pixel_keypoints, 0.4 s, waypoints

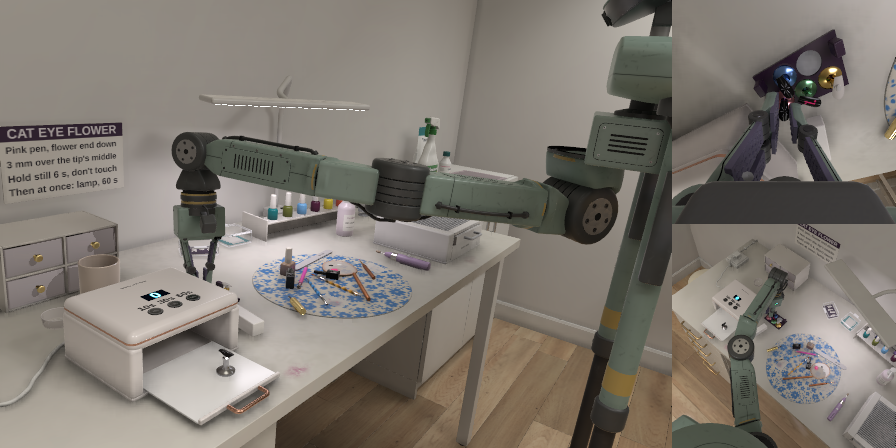R -252 113 988, -2 99 16, 90 -5 44, 11. Base. Camera 458, 9 -96 -28

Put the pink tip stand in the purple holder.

R366501483358594498372592496 B500500500
